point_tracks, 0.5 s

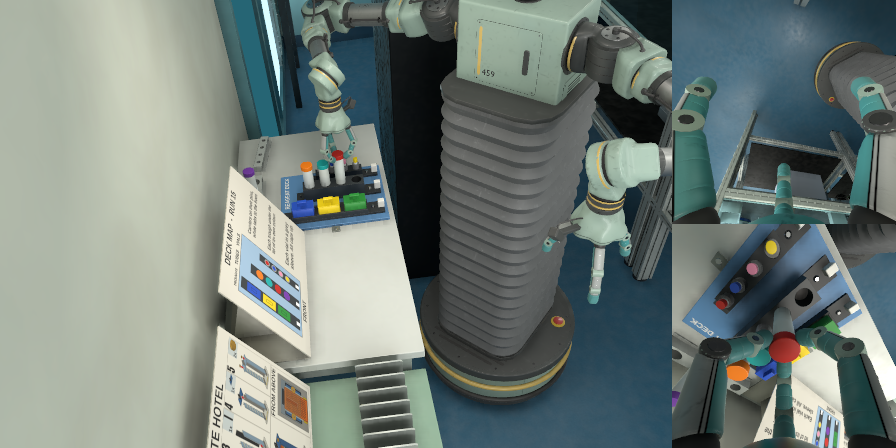R 4 -197 1668, 12 76 64, 39 56 -73, 29, tips 0 -22 146, 20 11 146, -19 11 146. L 480 75 1124, 11 73 68, -75 -38 53, 142, tips 0 82 147, 71 -41 147, -71 -41 147. Base. Camera 1136, -11 -73 -67
0: (331.1, 116.1, 1.591)
1: (332.9, 149.2, 1.685)
2: (339.7, 157.3, 1.650)
3: (0.000, -0.022, 0.146)
4: (0.020, 0.011, 0.146)
5: (-0.019, 0.011, 0.146)
10: (599.3, 216.0, 1.043)
11: (546.8, 245.3, 1.168)
12: (630.5, 281.1, 1.081)
13: (0.000, 0.082, 0.147)
14: (0.071, -0.041, 0.147)
15: (-0.071, -0.041, 0.147)
base: (0.000, 0.000, 0.000)

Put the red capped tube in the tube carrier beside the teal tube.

0: (331.8, 120.4, 1.600)
1: (334.5, 154.4, 1.690)
2: (339.3, 160.1, 1.665)
3: (0.000, -0.016, 0.144)
4: (0.011, 0.005, 0.142)
5: (-0.009, 0.005, 0.142)
10: (599.2, 216.1, 1.043)
11: (546.8, 245.5, 1.168)
12: (630.5, 281.2, 1.081)
